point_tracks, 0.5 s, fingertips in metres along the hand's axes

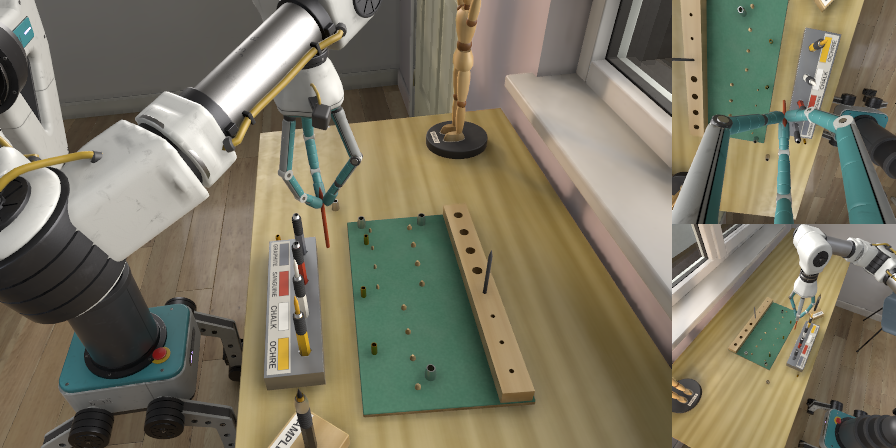R -20 -37 731, 9 76 65, -96 -12 27, 2, tips 0 -6 199, 7 4 199, -6 4 199. Base. Camera 1411, -8 -76 -65
0: (311.0, 121.4, 0.654)
1: (328.3, 197.4, 0.729)
2: (313.8, 195.7, 0.734)
3 thumb: (0.000, -0.006, 0.199)
4 index: (0.007, 0.004, 0.199)
5 middle: (-0.006, 0.004, 0.199)
base: (0.000, 0.000, 0.000)

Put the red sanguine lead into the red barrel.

0: (270.0, 106.2, 0.680)
1: (289.4, 180.9, 0.756)
2: (276.7, 179.4, 0.761)
3 thumb: (0.000, 0.000, 0.196)
4 index: (-0.002, -0.001, 0.195)
5 middle: (0.002, -0.001, 0.195)
